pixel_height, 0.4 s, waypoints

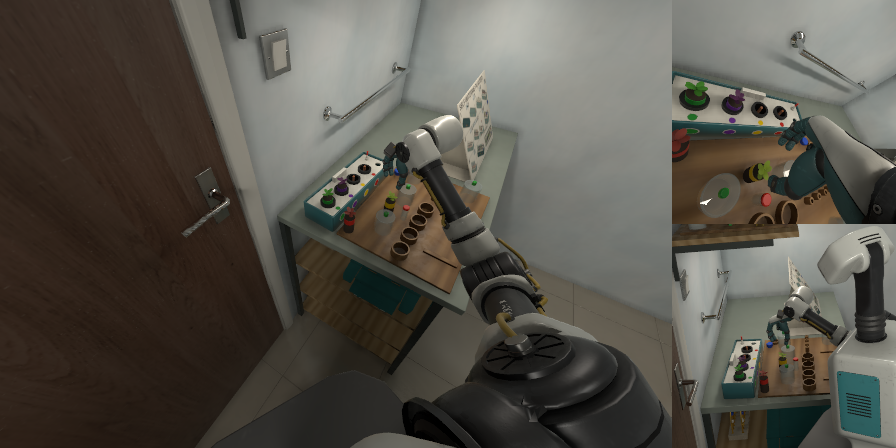R 179 468 607, 1 100 4, -32 -3 95, 47, tips 15 16 125, 24 78 125, 6 78 126, -10 40 66, -22 39 60. Base. Head -28 45. Camera 623, 2 74 67, 100 -2 0

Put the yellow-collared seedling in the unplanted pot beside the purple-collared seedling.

R390199071499498502500t500500500i500500500m500500500r500500499l500500500 B500500500
